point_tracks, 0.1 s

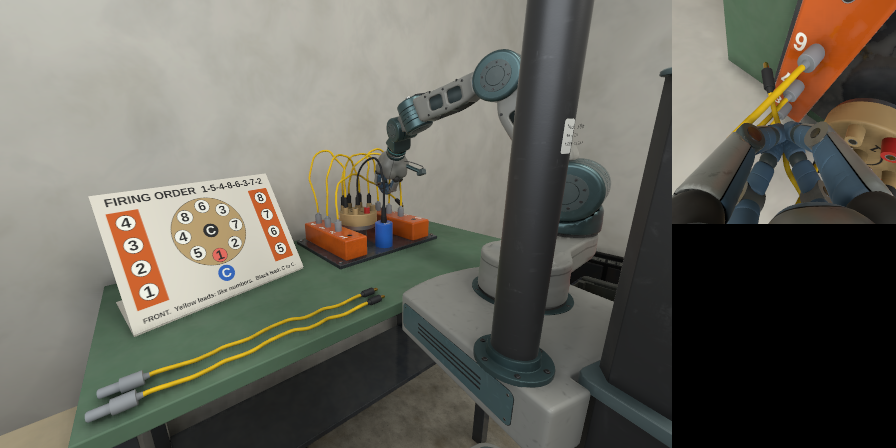R 181 -130 1078, -3 56 83, -97 19 -16, 0, tips 0 -6 160, 10 0 161, 0 8 160, -10 0 160. Base. Camera 355, -5 -96 -27
0: (391.9, 162.6, 0.978)
1: (388.1, 186.3, 1.079)
2: (382.9, 187.2, 1.076)
3: (0.000, -0.006, 0.160)
4: (0.010, 0.000, 0.161)
5: (0.000, 0.008, 0.160)
6: (-0.010, 0.000, 0.160)
base: (0.000, 0.000, 0.000)

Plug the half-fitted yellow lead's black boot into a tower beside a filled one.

0: (394.1, 156.9, 0.962)
1: (387.3, 182.3, 1.061)
2: (382.0, 182.6, 1.057)
3: (0.000, 0.033, 0.128)
4: (-0.044, 0.000, 0.106)
5: (0.000, -0.045, 0.107)
6: (0.041, 0.000, 0.109)
